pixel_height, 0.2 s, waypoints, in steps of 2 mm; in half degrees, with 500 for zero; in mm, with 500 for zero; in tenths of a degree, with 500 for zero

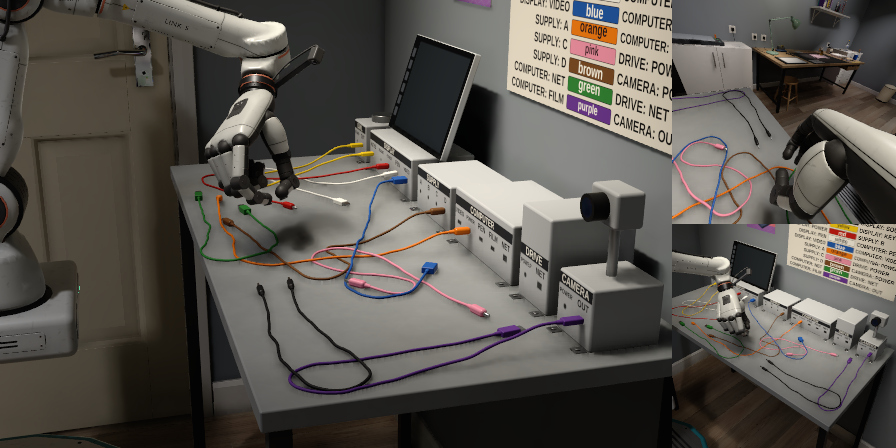R -101 436 1453, 34 91 -25, -58 0 -81, 7, tips 24 46 155, 25 87 157, 9 62 105, -14 57 94, -30 56 84. Base. Camera 1327, 0 31 95, 100 1 0

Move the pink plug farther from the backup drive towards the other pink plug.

R273202446500500500499t500500500i500500500m500500500r500500500l500500500 B505490500
